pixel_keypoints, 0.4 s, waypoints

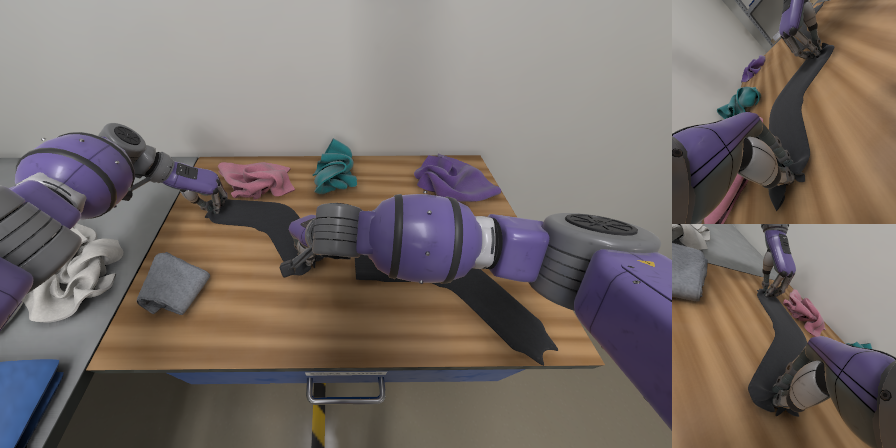R -62 72 575, 0 64 77, -49 -67 56, 0, tips 16 37 126, 23 50 126, 4 51 125, -13 47 122. L -306 -39 668, -3 53 85, -98 14 -12, 0, tips 14 -38 126, 21 -52 126, 4 -52 126, -13 -47 122. Base. Head 0 50. Camera 1302, 0 -64 -76

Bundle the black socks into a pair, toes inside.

R464484478t503535484i495482492m500491495r500501500 L356419477372472480381470480t504466485i498518492m501510495r500499500 B500500500 E500499
